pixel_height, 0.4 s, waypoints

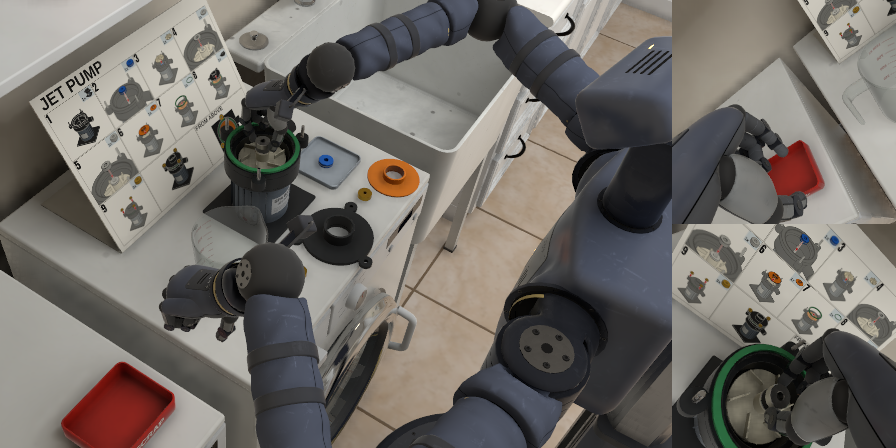R -32 891 963, 0 100 0, -87 0 49, 12, tips 15 28 125, 15 67 125, 7 44 74, -10 40 66, -21 39 60. L -85 843 553, 0 100 0, 87 0 -49, 25, tips 15 -19 125, 15 -75 125, 6 -43 74, -10 -40 66, -22 -39 59. Base. Camera 1059, 8 75 66, 99 -11 0

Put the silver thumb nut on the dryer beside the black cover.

R262139167500500500488t500506498i500495499m500500500r500500500l500500500 L203321215500500500499t500500500i501500500m500500501r500500500l500500501 B500500500
